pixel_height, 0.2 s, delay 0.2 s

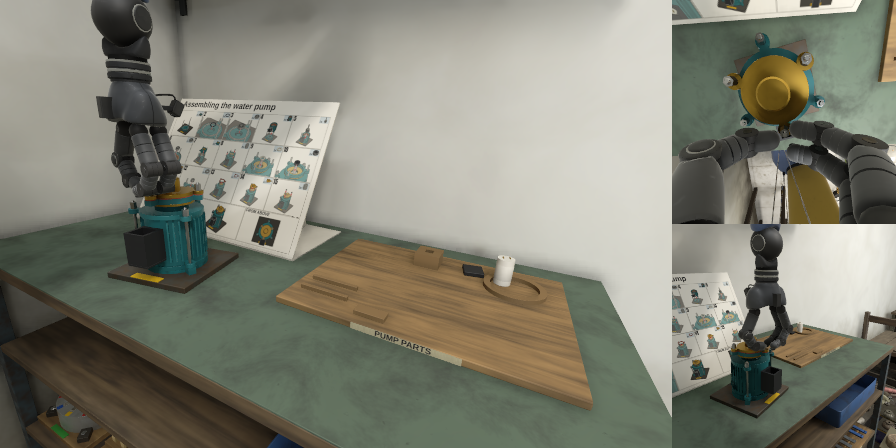R -322 139 565, 0 100 0, 82 0 -57, 9, tips 0 -17 159, 15 15 160, -15 14 160. Base. Camera 303, 1 30 95, 100 -4 0

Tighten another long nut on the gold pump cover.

R146192164500421500501t500500500i500500500m500500500 B500500500
